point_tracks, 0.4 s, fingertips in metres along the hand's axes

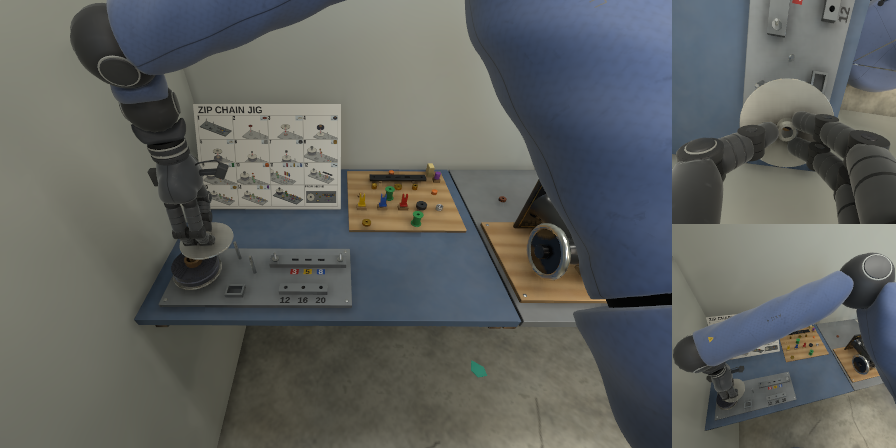R -280 15 634, 0 74 68, 8 67 -73, 11, tips 0 -17 176, 15 18 178, -15 15 177. Base. Head -5 43. Camera 594, 0 -73 -68
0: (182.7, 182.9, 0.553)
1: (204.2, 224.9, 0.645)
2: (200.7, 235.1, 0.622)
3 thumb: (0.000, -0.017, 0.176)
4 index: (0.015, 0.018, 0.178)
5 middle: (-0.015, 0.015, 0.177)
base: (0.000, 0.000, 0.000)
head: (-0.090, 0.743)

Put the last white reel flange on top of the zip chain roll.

0: (156.6, 186.1, 0.555)
1: (180.8, 229.1, 0.644)
2: (178.0, 235.7, 0.629)
3 thumb: (0.000, -0.011, 0.174)
4 index: (0.015, 0.013, 0.176)
5 middle: (-0.015, 0.010, 0.176)
head: (-0.090, 0.746)
